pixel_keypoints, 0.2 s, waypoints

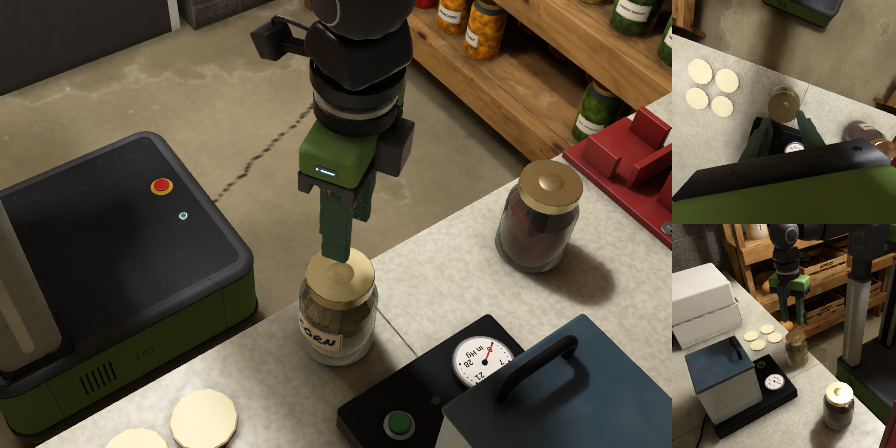R 10 3 726, -3 63 78, 38 -71 59, 40. Camera 759, 3 -62 -78

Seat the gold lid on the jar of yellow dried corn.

R516359497
